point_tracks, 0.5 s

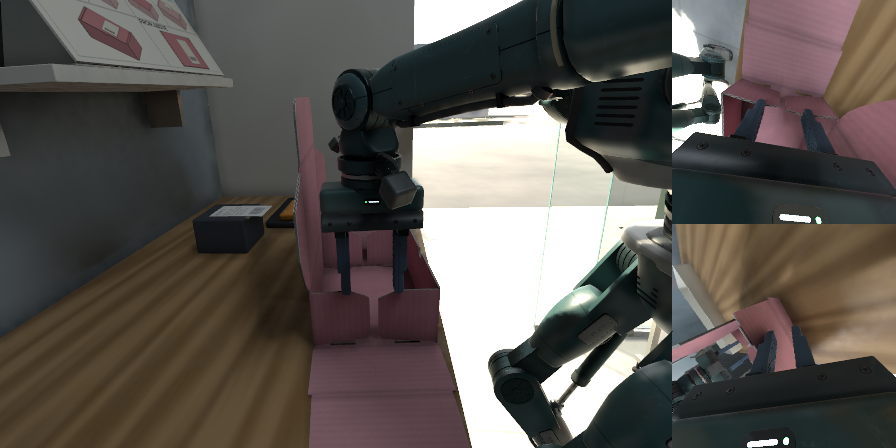R 36 -55 760, -24 91 -34, 34 40 85, 23. L 43 70 466, 5 95 32, -100 4 2, 51. Base. Camera 303, -5 -95 -32
0: (366.0, 144.0, 0.801)
1: (349.8, 190.1, 0.742)
2: (356.3, 200.2, 0.778)
10: (369.0, 183.3, 0.428)
11: (341.4, 281.9, 0.467)
12: (400.7, 279.6, 0.465)
base: (0.000, 0.000, 0.000)

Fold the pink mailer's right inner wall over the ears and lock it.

0: (367.7, 148.0, 0.738)
1: (349.8, 191.8, 0.658)
2: (360.4, 212.7, 0.723)
10: (369.4, 190.4, 0.430)
11: (342.6, 288.4, 0.469)
12: (402.3, 285.4, 0.467)
